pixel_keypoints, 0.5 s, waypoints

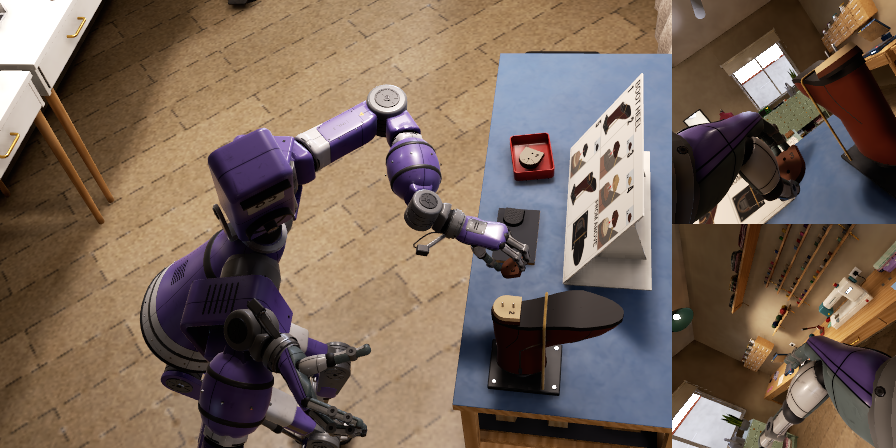R 36 243 1306, 96 -5 -27, -10 85 -52, 96, tips 15 -12 123, 21 106 124, 4 106 125, -13 107 122. L 373 88 1880, 61 62 50, -72 15 68, 46, tips 15 -17 125, 24 -77 125, 6 -78 125, -10 -42 56. Base. Camera 1711, -17 -62 -77

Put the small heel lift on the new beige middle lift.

R447740500 L656480406660541414685539424t502474494i499514497m500514497r500500501
